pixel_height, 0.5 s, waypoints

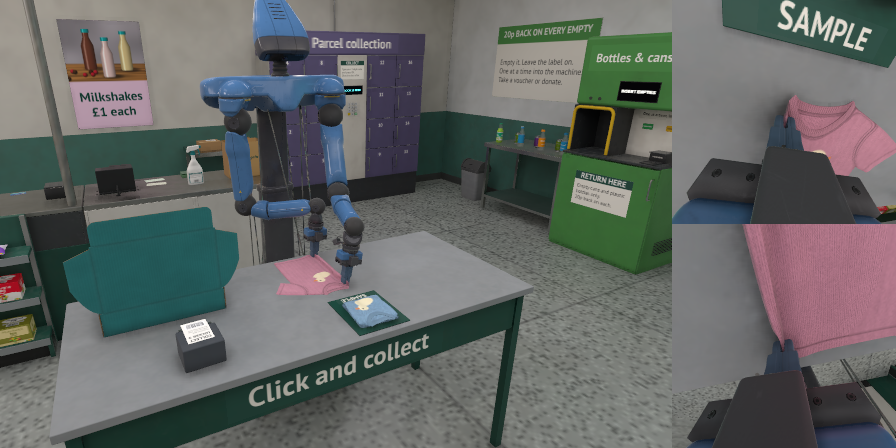R -104 808 1838, -8 100 -4, -88 -9 -46, 4. L 32 809 1580, -15 98 -8, -87 -17 -46, 4. Base. Camera 830, 0 34 94, 100 1 0

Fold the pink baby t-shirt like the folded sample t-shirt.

R314252022503500495538 L346278023500500500538 B500500500
